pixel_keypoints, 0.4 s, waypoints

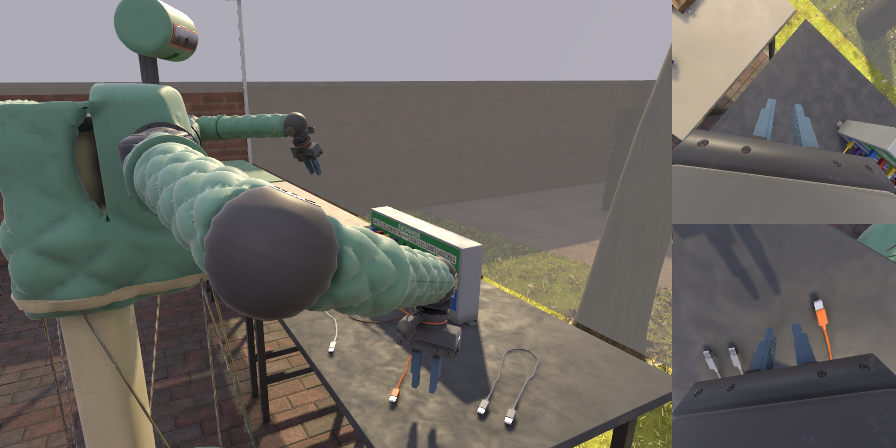R 172 309 857, -5 99 16, -87 -12 47, 24. L -80 -203 1705, 31 72 62, 80 15 -58, 24. Base. Camera 590, -2 -96 -28

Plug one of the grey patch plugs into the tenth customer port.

R685650507685750460660738464 L467382501483421501474419501 B500500500
